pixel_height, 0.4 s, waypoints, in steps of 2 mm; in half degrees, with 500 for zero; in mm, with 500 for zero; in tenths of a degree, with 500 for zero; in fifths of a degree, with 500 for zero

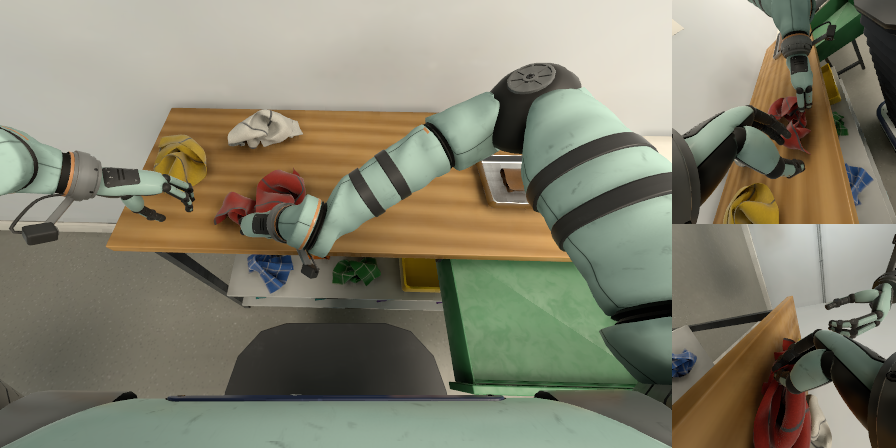R -148 475 250, -12 86 50, -99 -13 -1, 0, tips 12 38 101, 18 43 103, 4 46 104. L -284 394 236, 3 100 2, -88 4 -48, 34, tips 13 -16 105, 18 -63 106, 3 -63 106. Base. Head 0 55. Camera 1356, 0 88 47, 100 0 0

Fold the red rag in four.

R269219450496501499500t503511495i499493497m499496498 L172210481500500500501t500500499i500499499m500500500
